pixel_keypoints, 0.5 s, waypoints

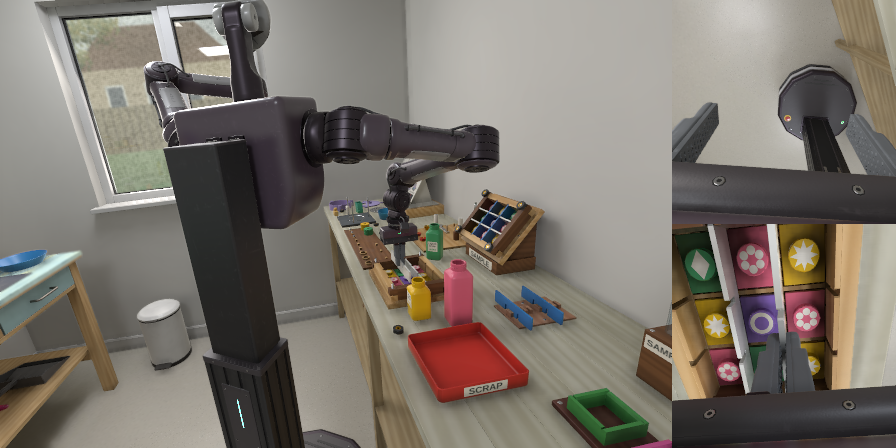R 209 122 1101, 10 95 30, -99 14 -10, 3. L -253 -213 1268, 10 95 29, 91 3 -41, 110. Base. Camera 552, -10 -95 -30

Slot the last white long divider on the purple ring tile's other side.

R561508503565559502561560503 L427365500 B500500500
